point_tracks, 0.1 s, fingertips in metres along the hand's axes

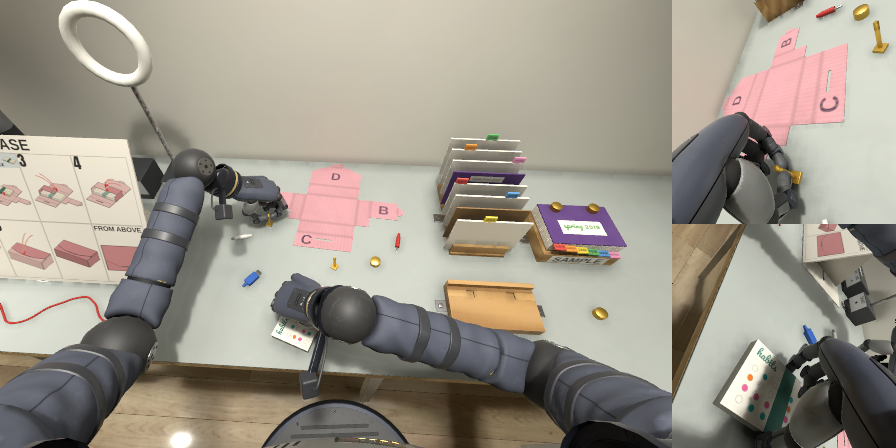R -65 174 610, 10 38 92, -92 -31 23, 49, tips 15 2 125, 15 88 124, 6 44 67, -9 40 59, -21 40 53. L -157 -12 745, 0 60 80, -89 37 -27, 0, tips 17 -36 106, 19 -52 107, 7 -44 66, -10 -40 58, -21 -40 53. Base. Camera 1409, 0 -59 -81
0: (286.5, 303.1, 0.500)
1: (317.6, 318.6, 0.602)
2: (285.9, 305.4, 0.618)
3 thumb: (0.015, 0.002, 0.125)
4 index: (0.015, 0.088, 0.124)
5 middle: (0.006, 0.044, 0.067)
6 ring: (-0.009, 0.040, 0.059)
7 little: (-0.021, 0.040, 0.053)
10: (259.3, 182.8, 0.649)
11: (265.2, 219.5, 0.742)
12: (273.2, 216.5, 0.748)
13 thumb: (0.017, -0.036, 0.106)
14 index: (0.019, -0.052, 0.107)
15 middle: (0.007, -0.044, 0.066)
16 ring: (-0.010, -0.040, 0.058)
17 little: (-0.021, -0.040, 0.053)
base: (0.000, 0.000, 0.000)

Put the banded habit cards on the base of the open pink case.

0: (286.1, 302.0, 0.497)
1: (314.1, 316.3, 0.601)
2: (288.8, 305.8, 0.613)
3 thumb: (0.016, 0.014, 0.125)
4 index: (0.016, 0.076, 0.124)
5 middle: (0.006, 0.044, 0.065)
6 ring: (-0.010, 0.040, 0.058)
7 little: (-0.021, 0.041, 0.052)
10: (259.2, 182.5, 0.648)
11: (265.1, 219.3, 0.742)
12: (273.1, 216.2, 0.747)
13 thumb: (0.018, -0.042, 0.103)
14 index: (0.020, -0.047, 0.104)
15 middle: (0.007, -0.044, 0.064)
16 ring: (-0.010, -0.041, 0.057)
17 little: (-0.021, -0.040, 0.052)
